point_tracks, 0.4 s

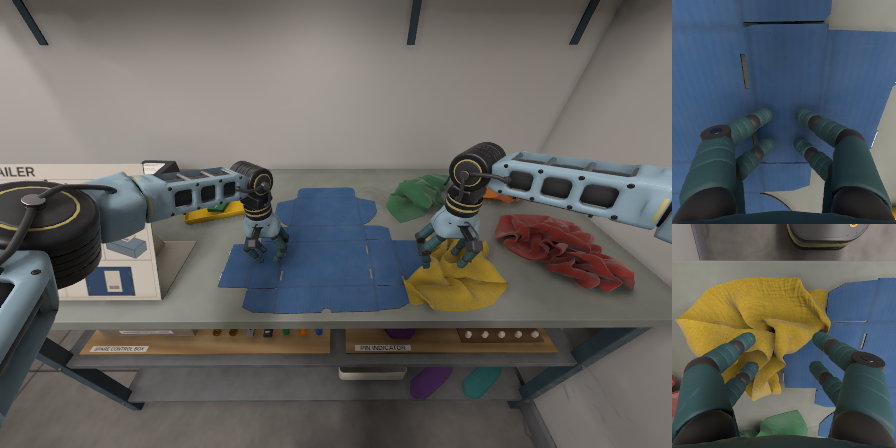R 234 73 562, 0 76 65, -100 1 -1, 59, tips 19 -37 131, 19 37 131, -19 37 131, -19 -38 131. L -175 77 665, 0 76 65, -100 1 -1, 24, tips 18 20 131, 19 -20 131, -19 -19 131, -19 19 131. Base. Camera 1329, 0 -76 -65
0: (457.4, 213.3, 0.484)
1: (458.1, 255.5, 0.562)
2: (422.8, 255.9, 0.561)
3: (0.019, -0.037, 0.131)
4: (0.019, 0.037, 0.131)
5: (-0.019, 0.037, 0.131)
6: (-0.019, -0.038, 0.131)
10: (259.6, 216.8, 0.587)
11: (260.2, 252.3, 0.665)
12: (276.8, 252.2, 0.665)
13: (0.018, 0.020, 0.131)
14: (0.019, -0.020, 0.131)
15: (-0.019, -0.019, 0.131)
16: (-0.019, 0.019, 0.131)
base: (0.000, 0.000, 0.000)

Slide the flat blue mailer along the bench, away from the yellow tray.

0: (451.9, 211.9, 0.486)
1: (453.0, 254.0, 0.565)
2: (418.0, 254.3, 0.564)
3: (0.019, -0.038, 0.131)
4: (0.019, 0.038, 0.131)
5: (-0.019, 0.038, 0.131)
6: (-0.019, -0.038, 0.132)
10: (259.8, 218.6, 0.590)
11: (259.9, 253.7, 0.667)
12: (277.3, 253.6, 0.668)
13: (0.019, 0.021, 0.132)
14: (0.019, -0.021, 0.132)
15: (-0.019, -0.021, 0.132)
16: (-0.019, 0.021, 0.132)
